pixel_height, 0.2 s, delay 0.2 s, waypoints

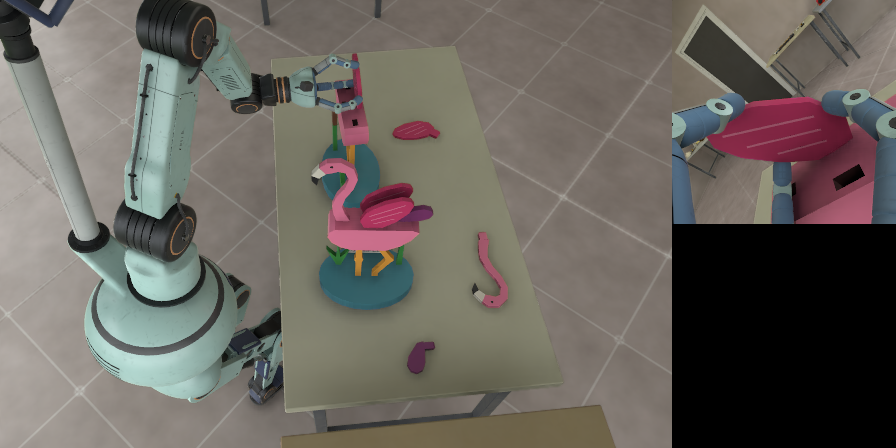R 31 876 959, 99 1 14, 2 97 -25, 72, tips 0 -43 146, 38 20 146, -40 21 146. Base. Camera 1201, -1 84 54, 100 1 0

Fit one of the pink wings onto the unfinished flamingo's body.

R353082326499500500502t500497500i502501500m498501500 B500500500
